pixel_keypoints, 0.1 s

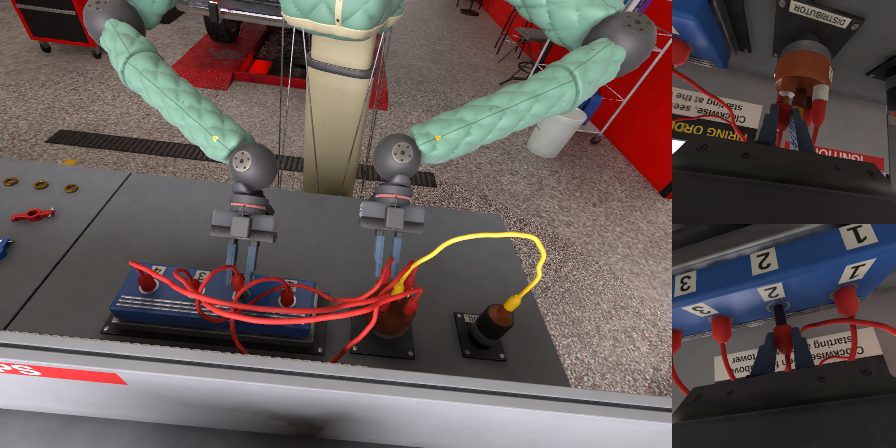R -176 101 600, -11 99 -4, 99 12 3, 22. L 89 85 600, -11 99 -3, 99 11 3, 16. Base. Camera 642, 10 -69 -72

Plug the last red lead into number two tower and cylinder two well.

R411489510398584511409586510 L553476513551573512541570513 B500500500
